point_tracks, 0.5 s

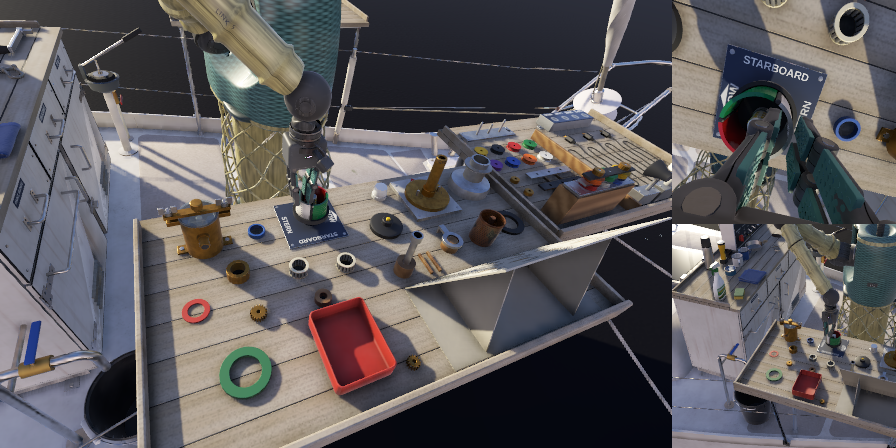R -80 -73 797, -12 69 71, -92 18 -34, 18. Base. Camera 629, 12 -69 -71
0: (303.3, 146.9, 0.711)
1: (308.1, 189.8, 0.803)
2: (292.3, 192.4, 0.790)
base: (0.000, 0.000, 0.000)

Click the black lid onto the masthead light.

0: (358.4, 137.4, 0.703)
1: (358.9, 177.1, 0.808)
2: (339.2, 189.5, 0.768)
